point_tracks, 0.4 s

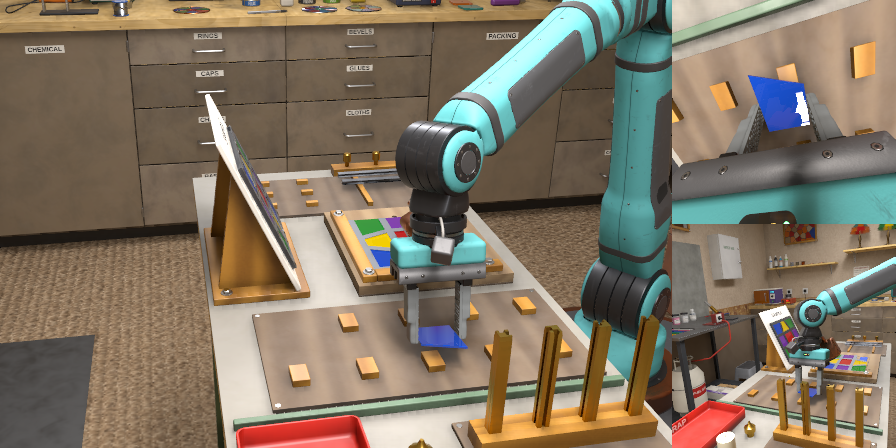R 128 136 1046, 2 96 26, -98 6 -16, 52. Camera 571, 1 -91 -41
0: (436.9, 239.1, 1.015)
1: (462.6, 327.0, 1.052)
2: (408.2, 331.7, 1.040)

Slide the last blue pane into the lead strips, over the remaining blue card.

0: (443.3, 196.2, 1.063)
1: (461.6, 276.1, 1.118)
2: (413.9, 279.9, 1.107)
